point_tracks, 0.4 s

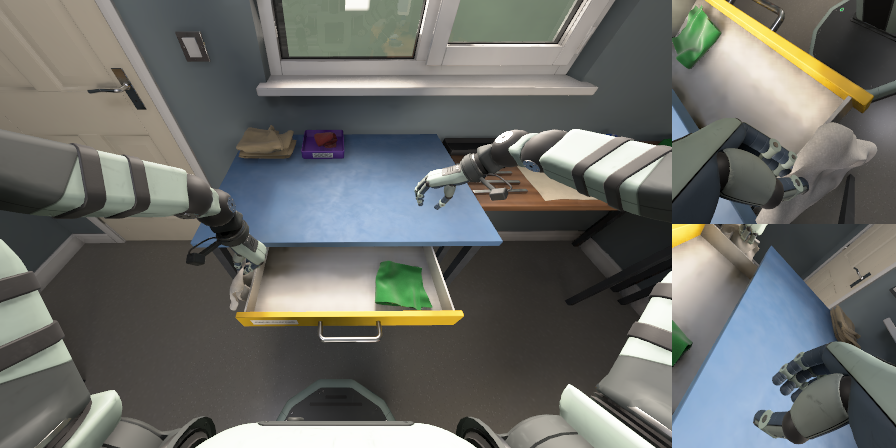R 246 -54 589, -5 65 76, -94 -29 19, 28, tips 13 19 105, 18 60 105, 3 59 106, -11 60 102. L -229 111 560, -50 57 65, -87 -32 -37, 1, tips 13 -28 105, 21 -41 105, 5 -42 106, -11 -39 103. Base. Head 0 49. Camera 1327, 0 -66 -75
0: (448.2, 163.6, 0.498)
1: (437.9, 205.0, 0.584)
2: (419.3, 200.0, 0.593)
3: (0.013, 0.019, 0.105)
4: (0.018, 0.060, 0.105)
5: (0.003, 0.059, 0.106)
6: (-0.011, 0.060, 0.102)
10: (256.3, 242.8, 0.481)
11: (239.3, 266.4, 0.556)
12: (247.7, 268.4, 0.564)
13: (0.013, -0.028, 0.105)
14: (0.021, -0.041, 0.105)
15: (0.005, -0.042, 0.106)
16: (-0.011, -0.039, 0.103)
base: (0.000, 0.000, 0.000)
head: (0.001, 0.849)

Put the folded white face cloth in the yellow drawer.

0: (448.2, 163.6, 0.498)
1: (437.9, 205.0, 0.584)
2: (419.3, 200.0, 0.594)
5: (0.003, 0.060, 0.106)
10: (283.6, 248.8, 0.498)
11: (263.7, 271.0, 0.573)
12: (271.3, 272.9, 0.581)
13: (0.015, -0.050, 0.097)
14: (0.017, -0.031, 0.101)
15: (0.004, -0.034, 0.102)
16: (-0.011, -0.038, 0.103)
